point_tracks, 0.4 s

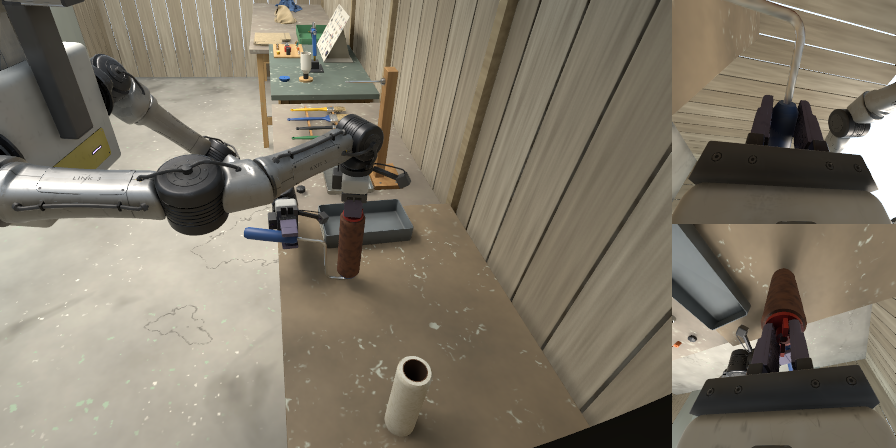R 38 -35 870, -4 77 64, -6 64 -77, 16. L -112 35 951, 19 61 -76, 5 -78 -62, 28. Base. Camera 753, 4 -78 -62
0: (355.8, 160.2, 0.794)
1: (352.2, 202.3, 0.884)
2: (351.7, 212.1, 0.856)
10: (284.3, 208.5, 1.042)
11: (288.7, 229.8, 0.936)
12: (289.1, 244.7, 0.965)
base: (0.000, 0.000, 0.000)

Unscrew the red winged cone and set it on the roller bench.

0: (355.8, 160.3, 0.793)
1: (348.6, 205.4, 0.874)
2: (355.7, 209.0, 0.865)
10: (284.0, 208.7, 1.043)
11: (288.3, 234.5, 0.945)
12: (288.6, 240.9, 0.958)
